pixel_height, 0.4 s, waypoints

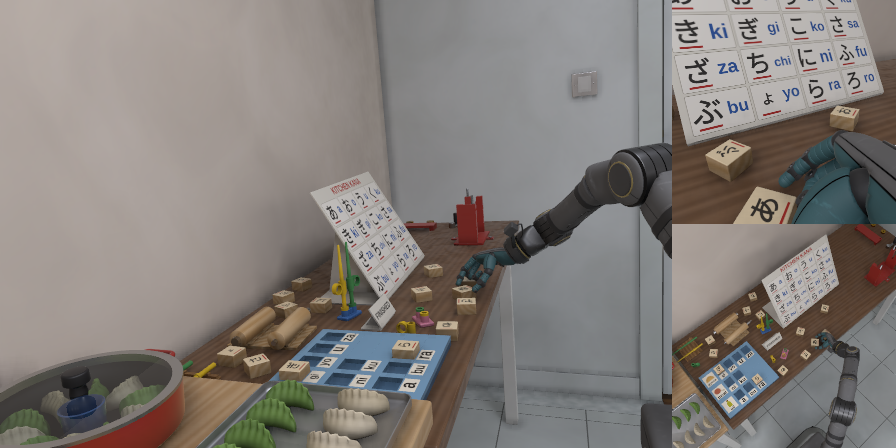R 254 372 1158, -68 68 -27, -36 0 93, 32, tips 13 8 104, 13 69 106, 5 36 62. Base. Camera 404, -2 18 98, 99 10 0

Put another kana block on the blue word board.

R464288022500500500490t500506500i500492500m500500500 B500500500
